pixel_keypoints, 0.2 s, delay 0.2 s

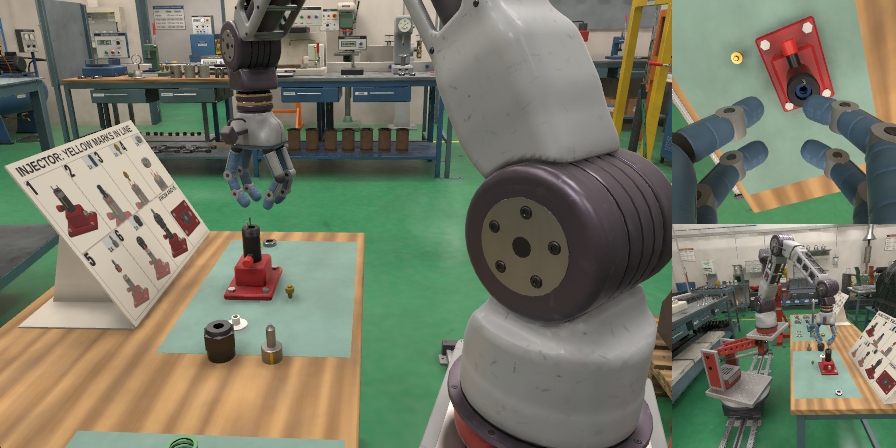R -130 -47 900, 2 94 34, -92 -11 37, 26, tips 18 -21 146, 18 21 147, -18 20 146, -18 -20 146. Base. Camera 432, -1 -94 -34

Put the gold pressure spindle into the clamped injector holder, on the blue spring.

R448395474456505465446494485t500500500i500500500m500501500r500500500 B500500500
